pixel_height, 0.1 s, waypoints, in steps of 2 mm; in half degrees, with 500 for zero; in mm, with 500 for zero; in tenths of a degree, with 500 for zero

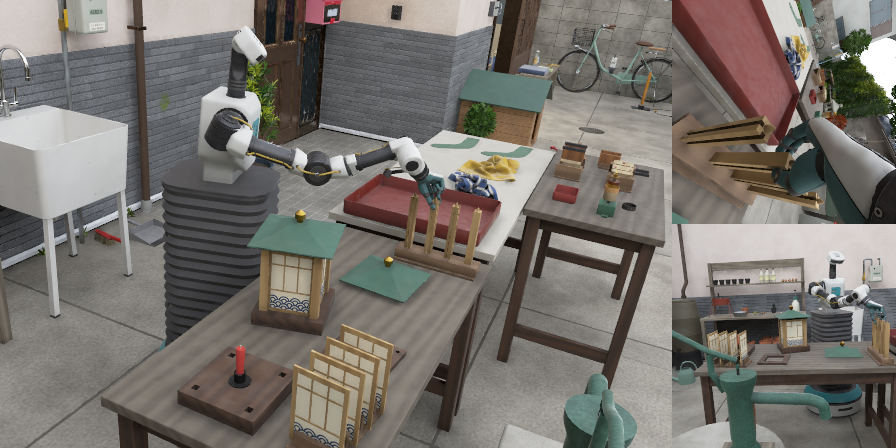R 410 791 2025, 43 88 -18, 42 -2 91, 18, tips 15 30 124, 23 63 125, 6 63 125, -10 38 59, -21 39 54. Base. Camera 1758, 3 40 91, 100 -8 0

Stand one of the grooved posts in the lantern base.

R434199491500501501486t502517494i499492497m499493496r500500500l501500500 B500500500
